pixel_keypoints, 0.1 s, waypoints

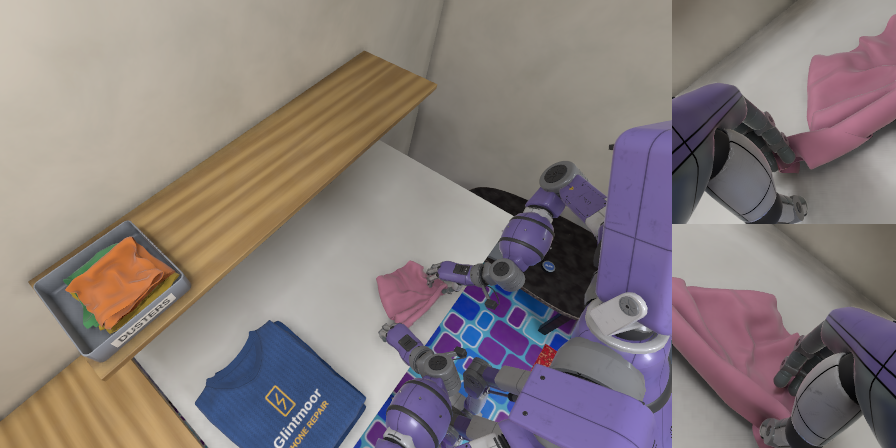R 314 194 1092, -17 52 84, -86 -49 13, 30, tips 15 24 124, 21 69 125, 4 70 125, -13 69 122. L 174 329 1002, -6 41 91, 60 75 -29, 31, tips 15 -24 124, 21 -69 126, 4 -70 125, -12 -70 121. Base. Camera 1826, 0 -56 -83

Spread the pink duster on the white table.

R619567499610599499592584500t500500500i500500500m500501500r500500500 L571665498565682499555664497t500500500i500500500m500499500r500500500 B501499500
